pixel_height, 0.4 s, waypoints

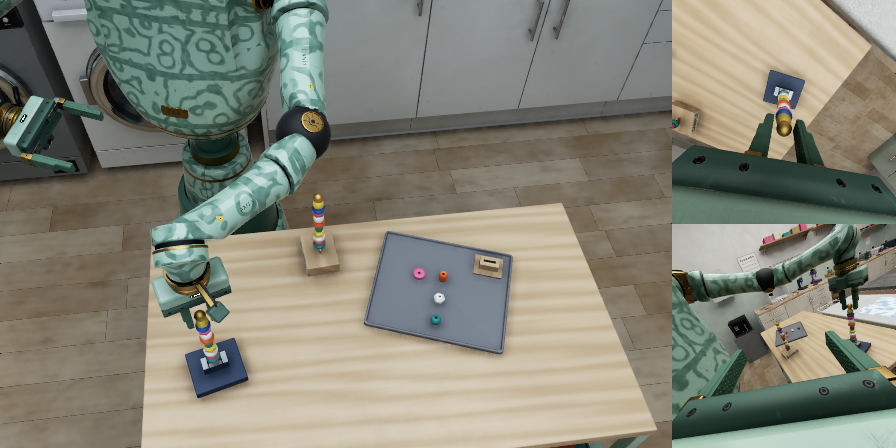R -462 887 861, 96 7 -25, -26 14 -96, 110. L -223 992 554, -2 100 0, -90 -1 -43, 29. Base. Camera 1204, 0 80 60, 100 0 0

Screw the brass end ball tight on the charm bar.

R081139317 L200315212502402500500 B500500500
